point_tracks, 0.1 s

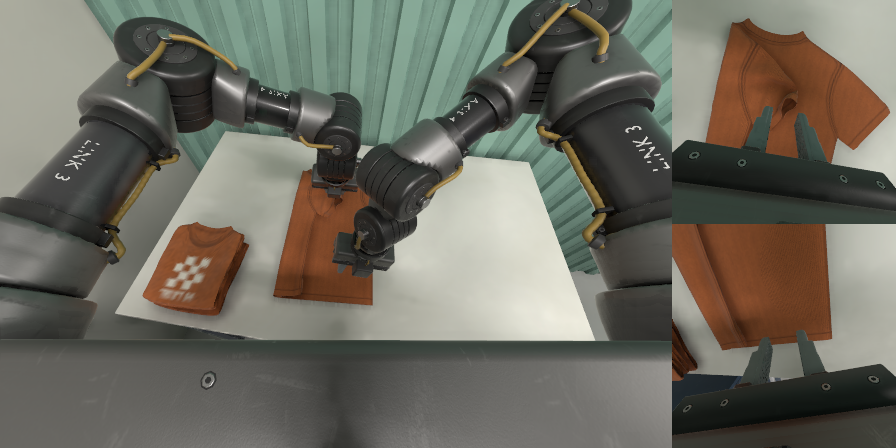R 33 101 553, -20 49 85, 98 18 13, 33. L -3 -97 679, -2 14 99, 99 10 1, 30. Base. Head 0 58. Camera 621, 0 -53 -85
0: (365.9, 245.7, 0.452)
1: (338.1, 266.0, 0.550)
2: (360.5, 269.5, 0.557)
10: (334.9, 173.8, 0.560)
11: (343.0, 189.2, 0.679)
12: (325.1, 187.4, 0.679)
base: (0.000, 0.000, 0.000)
head: (0.003, 1.011)

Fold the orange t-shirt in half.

0: (384.8, 241.6, 0.448)
1: (355.6, 262.6, 0.549)
2: (378.2, 265.8, 0.554)
10: (325.2, 176.4, 0.544)
11: (335.4, 194.2, 0.661)
12: (317.0, 192.6, 0.661)
